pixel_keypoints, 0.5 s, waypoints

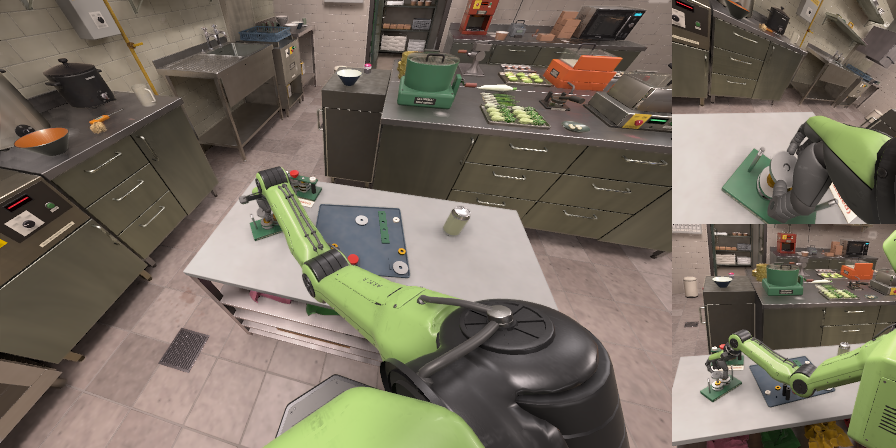R -248 -37 774, -9 70 71, -51 -64 57, 26, tips 17 19 107, 16 75 107, 6 45 62, -10 43 56. Head -28 49. Camera 633, 0 -66 -75

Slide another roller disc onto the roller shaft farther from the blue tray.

R424444512430490517427482505t501513496i502488496m500500500r500500500
